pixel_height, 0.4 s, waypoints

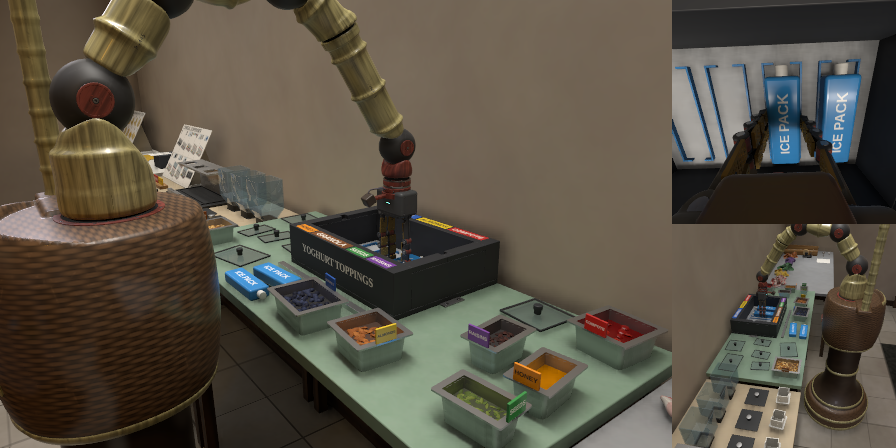R 131 449 1150, 0 100 0, 56 0 -83, 49. Base. Camera 491, -1 29 96, 100 3 0

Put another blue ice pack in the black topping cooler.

R395261041500500500515 B500500500
